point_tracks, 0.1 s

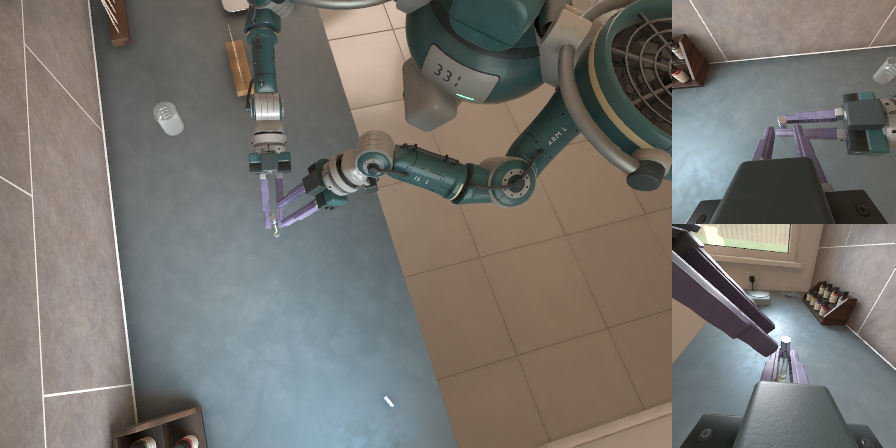R -124 -4 837, 6 100 3, -99 6 -9, 14. L -96 -24 799, -69 38 61, -26 -92 28, 27. Camera 931, 7 -31 -95
0: (269.5, 161.3, 0.833)
1: (281.7, 220.3, 0.838)
2: (265.0, 221.4, 0.835)
10: (327.6, 183.0, 0.726)
11: (282.4, 199.4, 0.806)
12: (287.9, 221.8, 0.793)

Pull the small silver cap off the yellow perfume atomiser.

0: (269.5, 161.2, 0.833)
1: (278.4, 220.5, 0.838)
2: (268.4, 221.1, 0.836)
10: (316.6, 187.4, 0.730)
11: (272.7, 203.3, 0.810)
12: (278.0, 225.7, 0.796)
